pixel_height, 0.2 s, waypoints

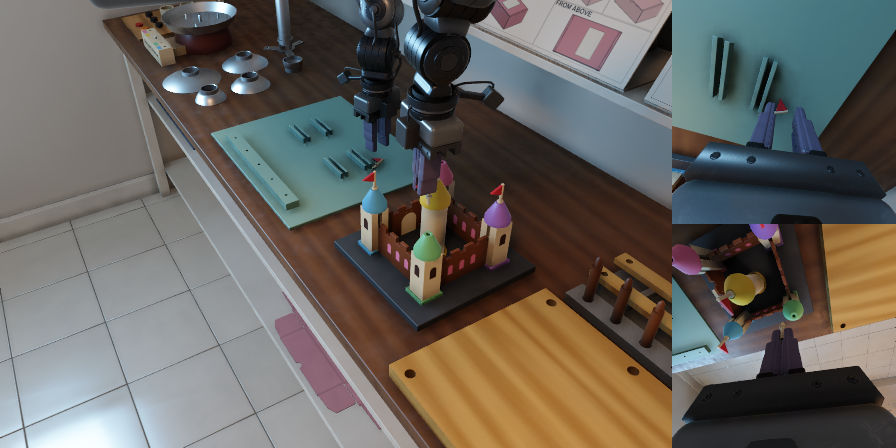R 112 520 761, -2 100 1, 38 2 -93, 4. L 64 694 1185, 0 100 0, 77 0 64, 27. Base. Camera 748, -2 61 79, 100 4 0

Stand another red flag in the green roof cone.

R425201208498484498496 L377141054500500500500 B499500500
